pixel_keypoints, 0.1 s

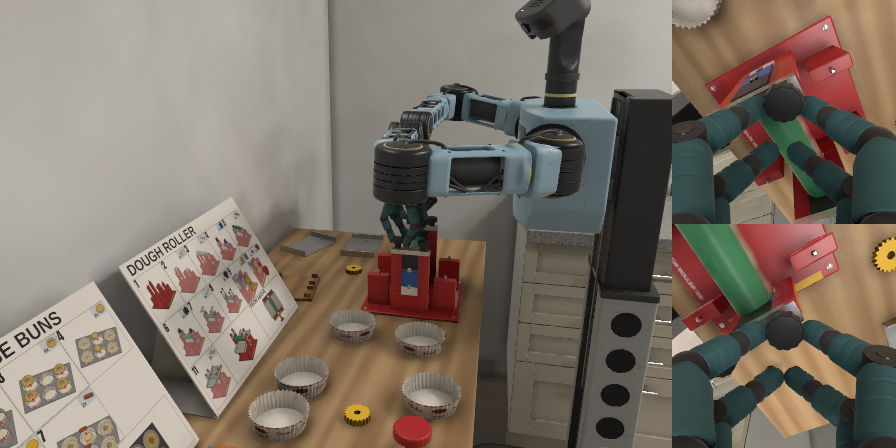R 197 -27 1421, 2 95 32, -73 -20 65, 21, tips 18 -18 131, 19 19 131, -19 8 128, -19 -8 127. L 152 26 1268, 3 95 32, -73 -20 65, 19, tips 19 17 132, 19 -18 131, -19 -11 129, -19 10 129. Base. Camera 612, -2 -95 -32

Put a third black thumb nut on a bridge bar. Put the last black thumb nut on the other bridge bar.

R576414502583485504566482501t500496500i500504500m500504500r500496501 L564440500555515498574519502t500504499i500496499m500495500r500505500
